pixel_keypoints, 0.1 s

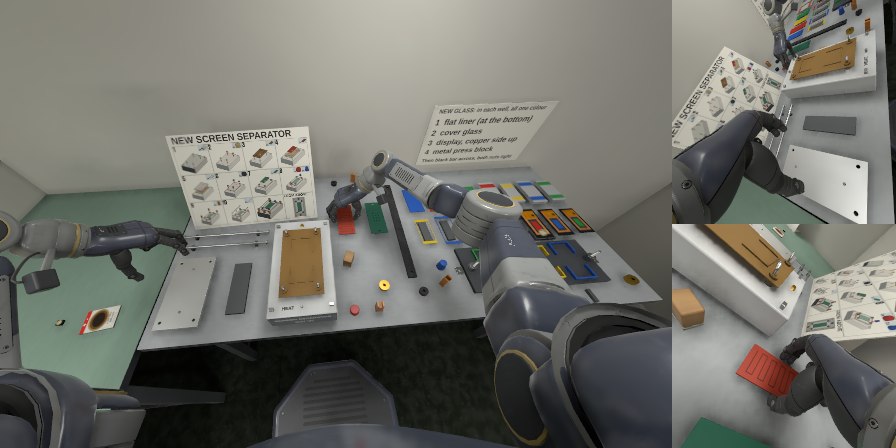R 32 -23 786, 0 62 78, -100 7 -6, 59, tips 15 11 124, 24 85 125, 6 86 125, -10 40 66, -21 39 59. L -394 86 506, 0 62 79, -70 57 -44, 80, tips 15 1 125, 24 -94 126, 6 -94 125, -10 -40 66, -21 -39 60. Base. Head -6 52. Camera 622, 0 -62 -79

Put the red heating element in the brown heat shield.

R510453504521489504496491503t500496500i500501500m500501501r500500501l501500500 L286508500300579497349534503t500501500i500500500m500499500r500500501l500500500 B500500500
